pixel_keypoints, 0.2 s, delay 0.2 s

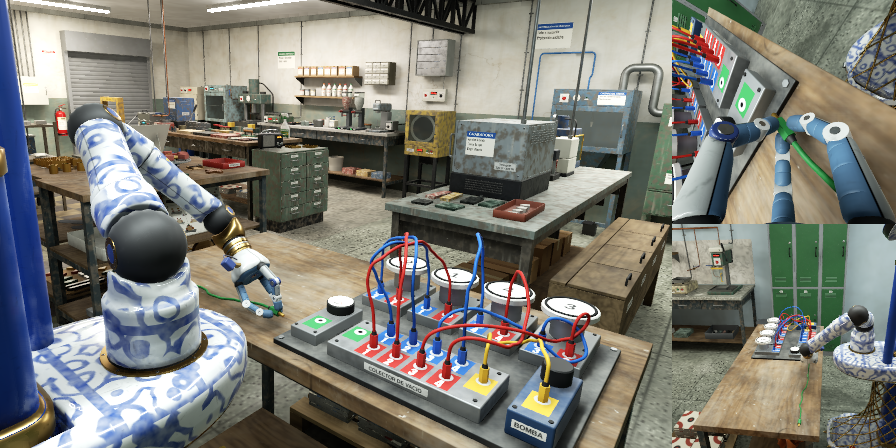R -134 186 1048, 55 78 -29, -53 59 61, 11, tips 0 -15 144, 12 5 145, -11 4 145. Base. Camera 1363, 3 -96 -26

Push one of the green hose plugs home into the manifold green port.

R416543484444609487439617484t500514492i474489482m527489480 B500500500
